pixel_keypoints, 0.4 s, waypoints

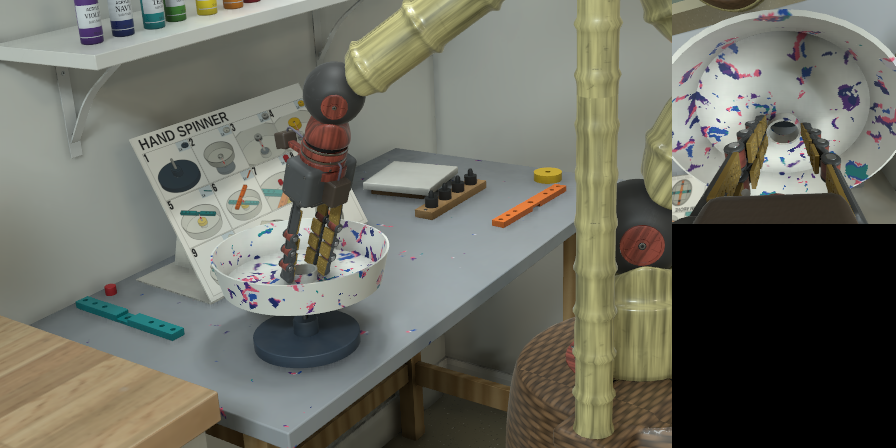R -47 56 1480, -16 82 56, -73 28 -63, 45. Base. Camera 703, -8 -93 -35

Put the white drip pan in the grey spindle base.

R474465494476557493448576496 B500500500
